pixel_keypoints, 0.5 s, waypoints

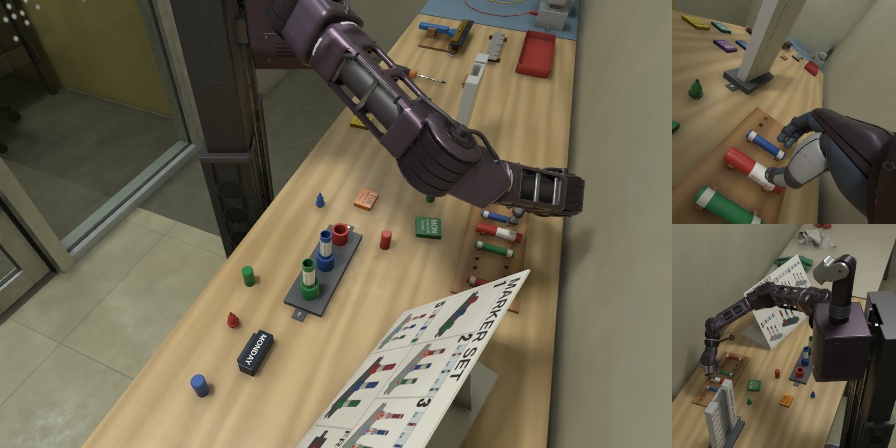R 372 -21 885, -12 57 81, 37 -73 57, 36, tips 13 15 104, 20 63 105, 5 63 105, -8 33 55, -18 33 50. Base. Camera 695, 2 -69 -73

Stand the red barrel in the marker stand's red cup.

R712427493677501484679475489t500500500i500500500m500500500r500500499l500500500 B500500500
